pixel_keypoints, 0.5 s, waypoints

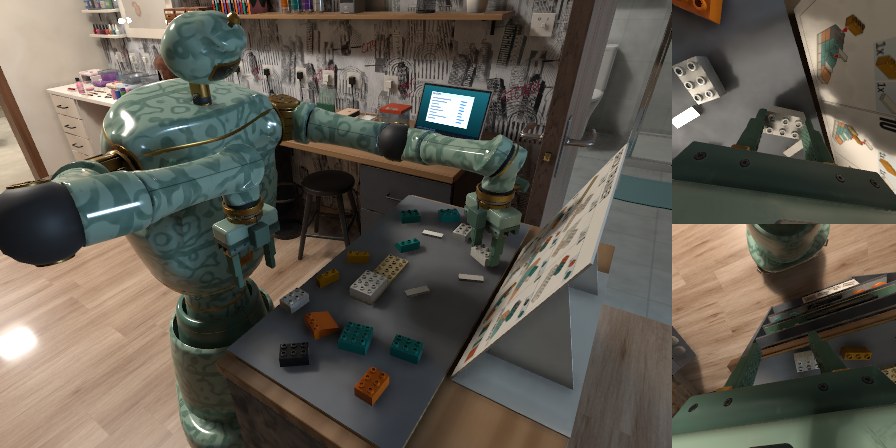R -156 89 779, 4 86 52, 67 -40 62, 66. L 313 61 855, 5 86 51, 34 47 -81, 47. Base. Camera 544, -5 -86 -51

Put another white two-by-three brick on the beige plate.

R409487500 L607450459612537471591519455 B500500500
